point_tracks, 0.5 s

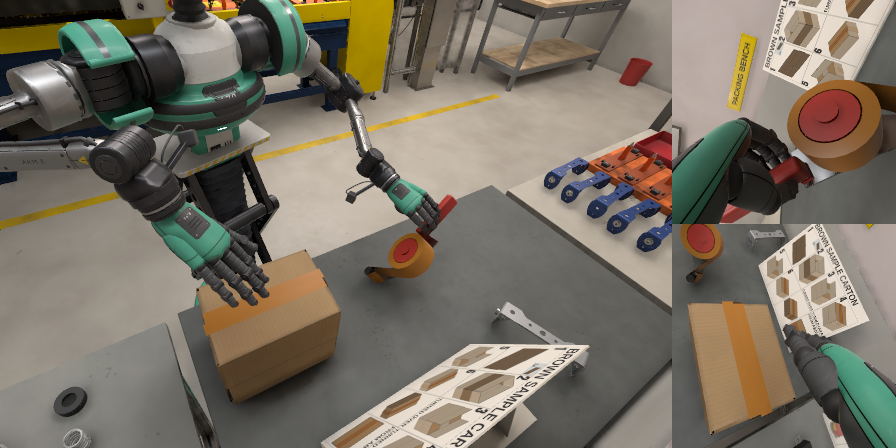R -211 71 582, -26 64 72, 91 41 -4, 29, tips 55 104 74, 26 142 99, 5 153 102, -18 145 98, -41 125 83. L 232 7 936, 61 65 45, -31 -33 89, 16, tips 15 -35 124, 22 -66 124, 4 -66 125, -12 -66 121, -28 -66 110. Base. Camera 796, 7 -71 -70
0: (206.8, 219.0, 0.495)
1: (193.7, 259.9, 0.583)
2: (220.2, 272.2, 0.581)
3: (0.055, 0.104, 0.074)
4: (0.026, 0.142, 0.099)
5: (0.005, 0.153, 0.102)
6: (-0.018, 0.145, 0.098)
7: (-0.041, 0.125, 0.083)
10: (398.5, 194.9, 0.881)
11: (419.0, 223.5, 0.952)
12: (426.3, 228.1, 0.919)
13: (0.015, -0.035, 0.124)
14: (0.022, -0.066, 0.124)
15: (0.004, -0.066, 0.125)
16: (-0.012, -0.066, 0.121)
17: (-0.028, -0.066, 0.110)
base: (0.000, 0.000, 0.000)

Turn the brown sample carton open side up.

0: (206.6, 218.9, 0.495)
1: (193.7, 259.9, 0.583)
2: (220.0, 272.1, 0.581)
4: (0.027, 0.144, 0.096)
6: (-0.018, 0.144, 0.098)
7: (-0.041, 0.125, 0.082)
10: (411.8, 204.7, 0.898)
11: (415.6, 236.7, 0.979)
12: (420.9, 240.1, 0.963)
13: (0.022, -0.065, 0.111)
14: (0.020, -0.049, 0.117)
15: (0.005, -0.061, 0.123)
16: (-0.012, -0.061, 0.120)
